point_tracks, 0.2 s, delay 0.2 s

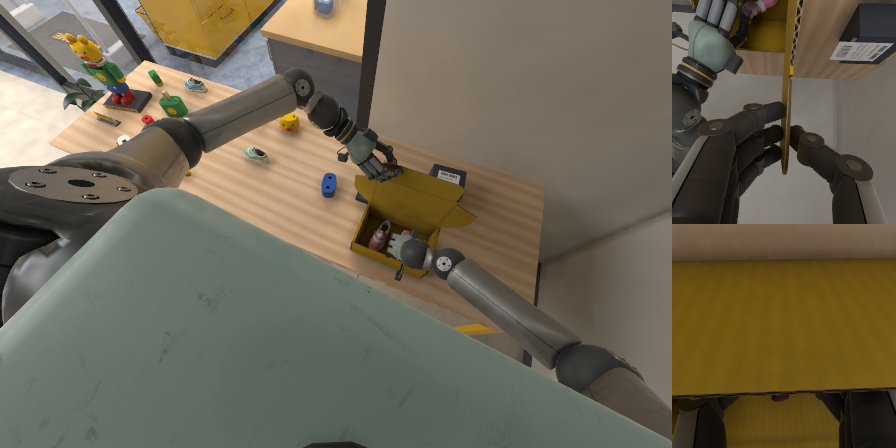R 229 75 868, 14 0 99, -95 -30 14, 25, tips 0 -23 145, 23 18 146, 0 19 145, -23 17 145. L 151 -143 696, 78 52 35, 39 -84 38, 0, tips 0 11 145, 23 -8 146, 0 -7 147, -23 -7 146. Base. Camera 849, 0 -42 -91
0: (408.6, 248.8, 0.749)
1: (410.1, 247.5, 0.865)
2: (397.1, 243.3, 0.871)
3: (0.000, -0.023, 0.145)
4: (0.023, 0.018, 0.146)
5: (0.000, 0.019, 0.145)
6: (-0.023, 0.017, 0.145)
10: (358.0, 141.4, 0.654)
11: (392.7, 166.8, 0.699)
12: (390.4, 172.6, 0.692)
13: (0.000, 0.011, 0.145)
14: (0.023, -0.008, 0.146)
15: (0.000, -0.007, 0.147)
16: (-0.023, -0.007, 0.146)
base: (0.000, 0.000, 0.000)

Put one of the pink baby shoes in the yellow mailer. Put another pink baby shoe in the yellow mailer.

0: (408.4, 249.5, 0.751)
1: (407.9, 247.6, 0.867)
2: (399.1, 244.9, 0.872)
3: (0.000, -0.010, 0.141)
4: (0.023, 0.015, 0.145)
5: (0.000, 0.012, 0.143)
6: (-0.023, 0.015, 0.145)
10: (353.8, 150.9, 0.647)
11: (392.0, 168.8, 0.694)
12: (389.4, 175.6, 0.692)
13: (0.000, -0.003, 0.139)
14: (0.023, 0.000, 0.143)
15: (0.000, -0.001, 0.144)
16: (-0.023, 0.000, 0.143)
